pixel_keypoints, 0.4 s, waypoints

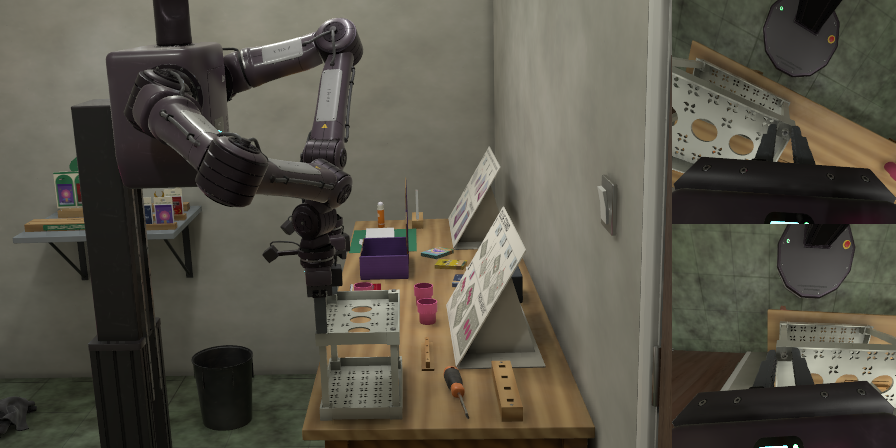R -28 191 1744, 6 97 23, -6 -23 97, 21. L -13 135 1970, 5 97 23, -29 -21 93, 21. Base. Camera 787, -5 -97 -23

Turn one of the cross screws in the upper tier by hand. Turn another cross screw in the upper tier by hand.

R481557501494649506476644496 L491512502486591495503593508 B500500500
